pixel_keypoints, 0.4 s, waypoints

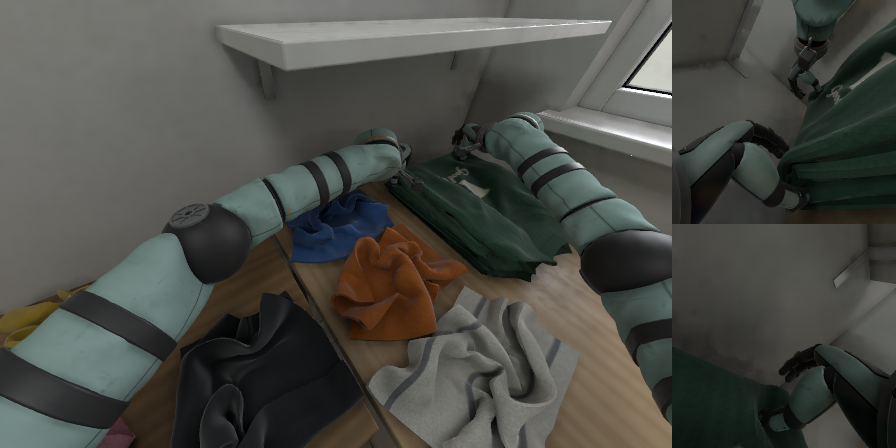R 348 -211 642, 3 31 95, 5 -95 31, 48, tips 13 9 103, 18 69 105, 3 69 105. L 161 -130 566, 21 38 90, -44 86 -26, 50, tips 13 -6 104, 17 -69 105, 4 -69 105. Base. Head 0 26. Camera 1217, 0 -72 -69

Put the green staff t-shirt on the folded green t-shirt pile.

R645338494622403493618369497t500494501i500499500m500500500 L565366488557434492566404489t500496500i500500500m500500500 B500500500 E497502
